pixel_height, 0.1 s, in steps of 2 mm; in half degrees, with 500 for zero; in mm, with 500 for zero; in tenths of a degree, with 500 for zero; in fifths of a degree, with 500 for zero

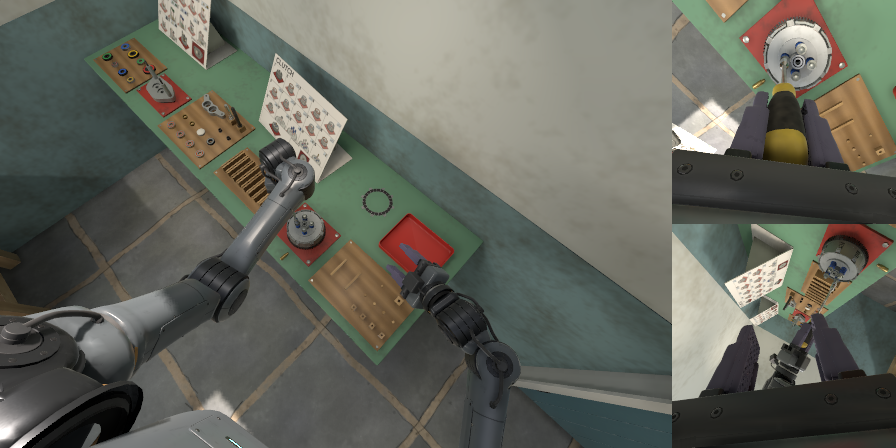R 153 705 208, -38 54 75, -44 61 -66, 52. L -136 795 418, -1 100 0, 100 1 -3, 31. Base. Head 31 67. Camera 1838, 0 92 39, 100 0 0

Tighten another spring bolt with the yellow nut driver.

R399258567500500500500 L289199519500500500469 B500500500 E499500
